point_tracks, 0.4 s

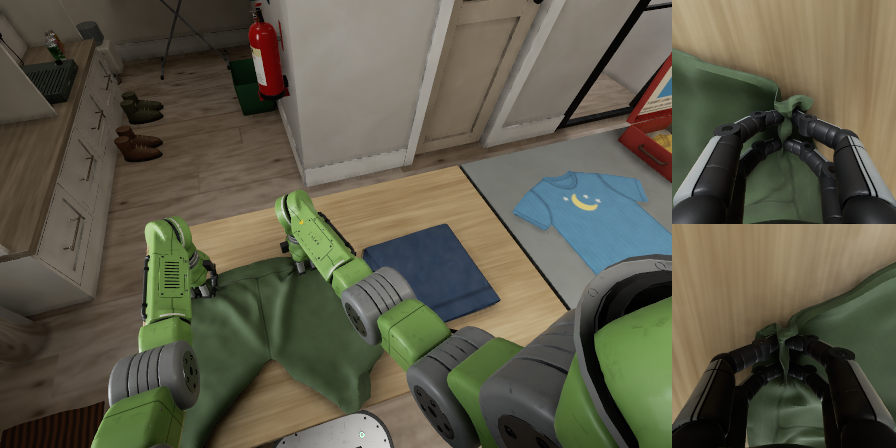R -92 115 923, 0 58 81, 40 75 -53, 0, tips 18 -8 144, 18 7 143, -18 9 143, -18 -8 143. L -354 174 879, 0 58 81, -9 -81 58, 0, tips 19 10 144, 18 -7 143, -18 -9 143, -18 7 143. Base. Camera 1647, 0 -59 -81
0: (299.6, 240.4, 0.826)
1: (302.0, 260.0, 0.929)
2: (304.4, 265.6, 0.918)
3: (0.018, -0.008, 0.144)
4: (0.018, 0.007, 0.143)
5: (-0.018, 0.009, 0.143)
6: (-0.018, -0.008, 0.143)
10: (190.4, 265.6, 0.782)
11: (206.9, 282.9, 0.885)
12: (205.8, 289.7, 0.873)
13: (0.019, 0.010, 0.144)
14: (0.018, -0.007, 0.143)
15: (-0.018, -0.009, 0.143)
16: (-0.018, 0.007, 0.143)
base: (0.000, 0.000, 0.000)

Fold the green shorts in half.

0: (298.7, 235.5, 0.802)
1: (301.3, 256.7, 0.904)
2: (303.7, 262.4, 0.893)
3: (0.018, 0.019, 0.126)
4: (0.018, -0.031, 0.115)
5: (-0.018, -0.031, 0.114)
6: (-0.018, 0.031, 0.114)
10: (185.7, 261.3, 0.759)
11: (203.1, 280.2, 0.861)
12: (202.0, 287.1, 0.849)
13: (0.019, -0.019, 0.125)
14: (0.018, 0.031, 0.115)
15: (-0.018, 0.031, 0.114)
16: (-0.018, -0.032, 0.114)
